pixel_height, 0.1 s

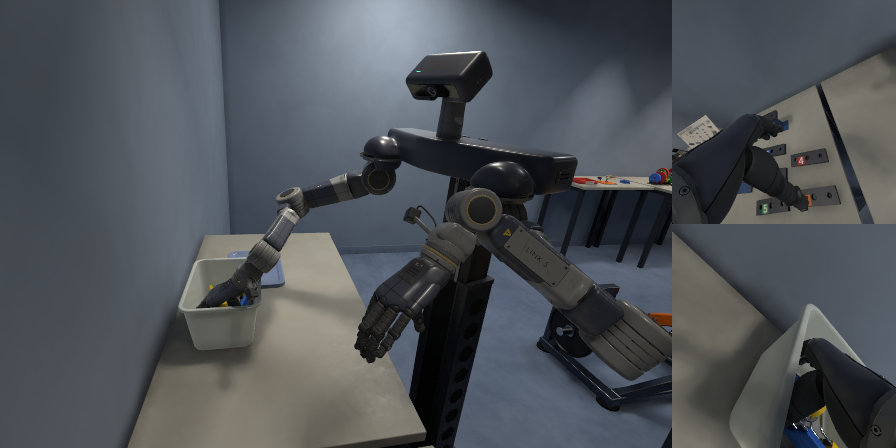R -280 613 826, -2 99 15, -98 0 -17, 96, tips 15 -13 123, 21 105 124, 4 107 125, -13 107 121, -28 104 102. L 113 363 475, 0 100 0, 87 0 49, 96, tips 15 12 123, 21 -106 124, 4 -106 125, -13 -107 122, -28 -104 102. Base. Camera 685, 2 35 94, 100 -6 0

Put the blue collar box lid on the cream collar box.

R222320075t500500500i500500500m500500500r500500500l500500500 L391334322500500500500 B500500500
